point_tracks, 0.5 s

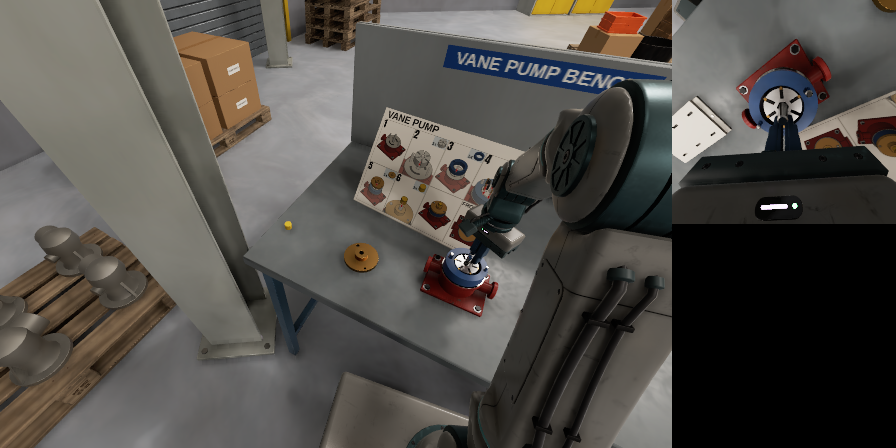R 329 78 678, 0 68 73, -51 -63 58, 3. Base. Camera 1516, 0 -68 -74
0: (494.8, 221.2, 0.590)
1: (477.9, 259.3, 0.671)
2: (470.3, 252.6, 0.684)
base: (0.000, 0.000, 0.000)

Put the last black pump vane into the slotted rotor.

0: (495.2, 220.9, 0.589)
1: (480.9, 261.4, 0.666)
2: (468.2, 250.3, 0.688)
